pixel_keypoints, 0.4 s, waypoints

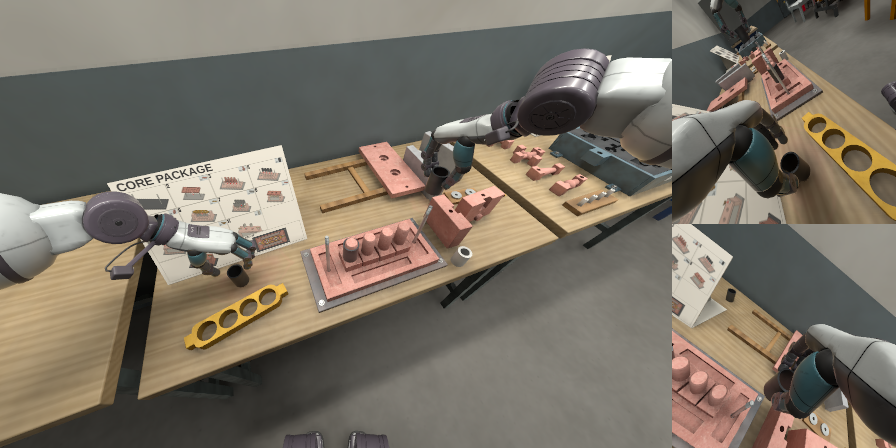R 254 -121 554, 1 62 79, -45 -70 56, 33, tips 22 28 153, 31 83 154, 6 80 154. L -276 111 586, 0 63 78, -94 27 -22, 58, tips 22 -19 153, 30 -97 154, 6 -97 154. Base. Head 0 51. Camera 616, 0 -63 -78

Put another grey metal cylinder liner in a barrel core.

R591407496581475504570461487t502522495i499485496m500494498 L374522500381568501407556499t500500500i500499500 B500500500
